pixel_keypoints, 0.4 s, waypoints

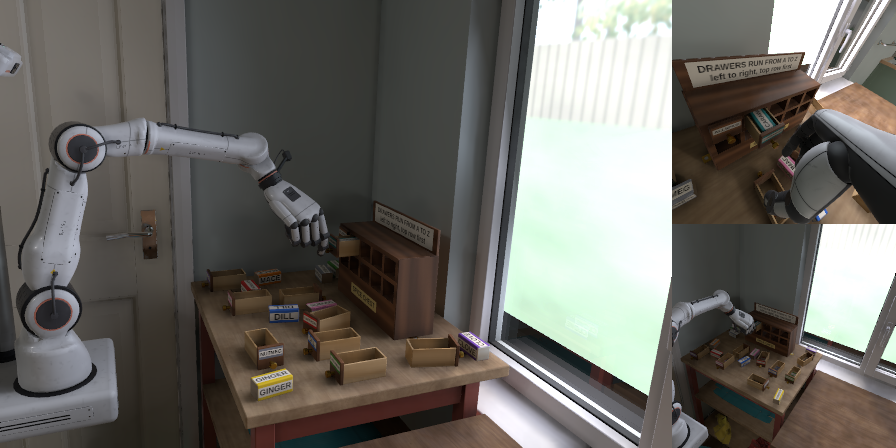R -77 57 1489, 8 84 54, 80 27 -54, 42, tips 22 23 176, 21 110 178, 9 62 105, -14 57 94, -31 56 84. Base. Camera 600, 3 -97 -25

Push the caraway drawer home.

R469475504462524506484534507i500500500m500500500l500500500
